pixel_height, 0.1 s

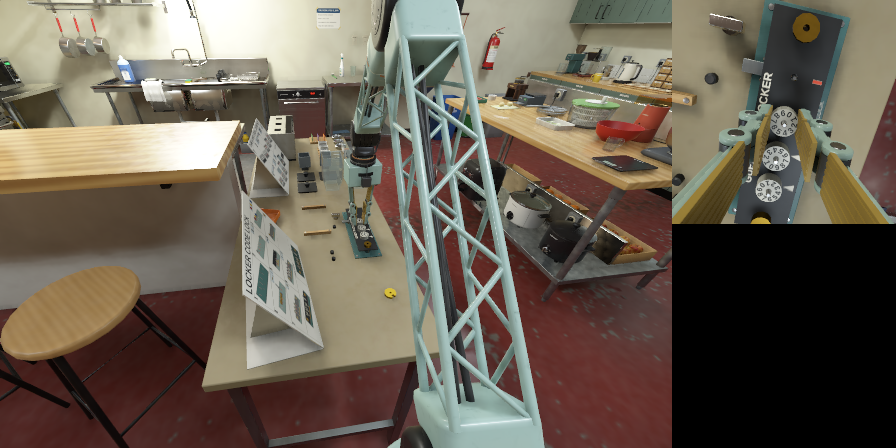R 93 623 898, 0 100 0, 98 0 22, 29. Base. Head -31 36. Camera 680, 0 59 81, 100 0 0

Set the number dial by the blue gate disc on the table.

R358215065500500500471 B500500500
